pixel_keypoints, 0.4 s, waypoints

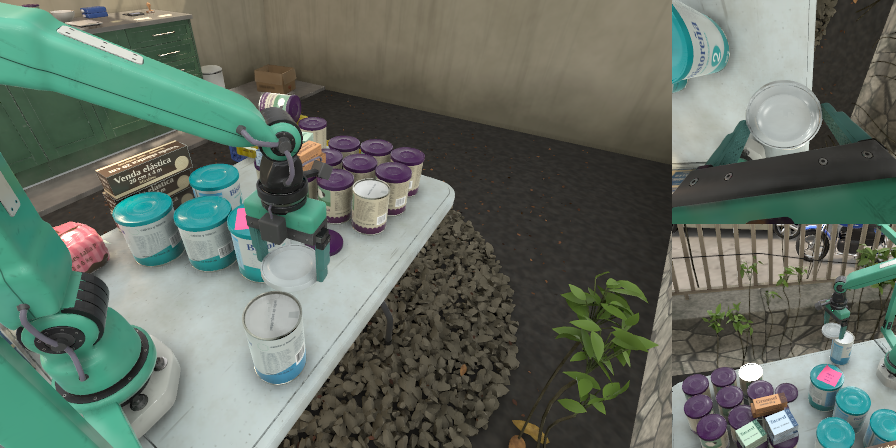R -72 62 566, 0 79 62, 91 25 -33, 100. Camera 599, 0 -79 -62

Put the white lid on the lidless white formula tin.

R420492416400570428465605426
